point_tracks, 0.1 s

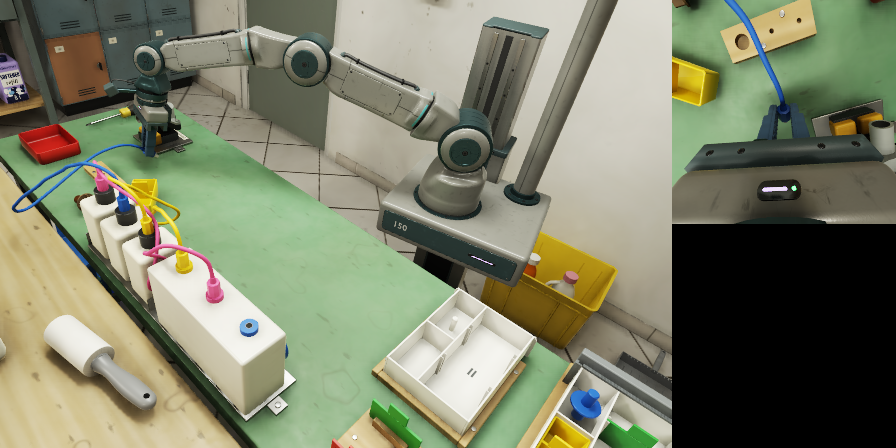R -466 -186 1137, -27 82 50, -56 -56 62, 17. Camera 1502, 9 -78 -62
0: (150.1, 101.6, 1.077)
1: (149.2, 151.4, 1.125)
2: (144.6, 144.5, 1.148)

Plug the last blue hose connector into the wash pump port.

0: (150.2, 101.6, 1.077)
1: (148.1, 149.7, 1.131)
2: (145.6, 146.0, 1.143)
